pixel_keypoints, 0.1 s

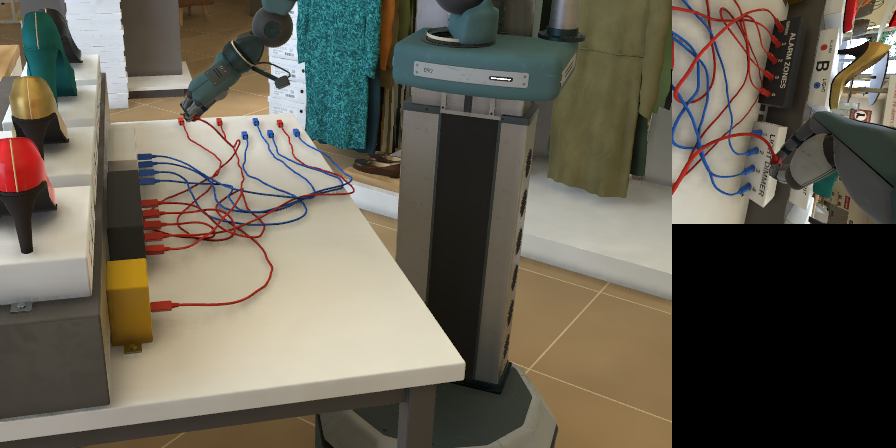R -277 -214 1607, -47 43 77, -64 44 -63, 1, tips 15 35 124, 17 57 125, 7 45 63. Base. Camera 628, 2 -91 -41

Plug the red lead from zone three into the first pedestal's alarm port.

R384292468360344465354349467t501515495i502484494m500500500 B500500500
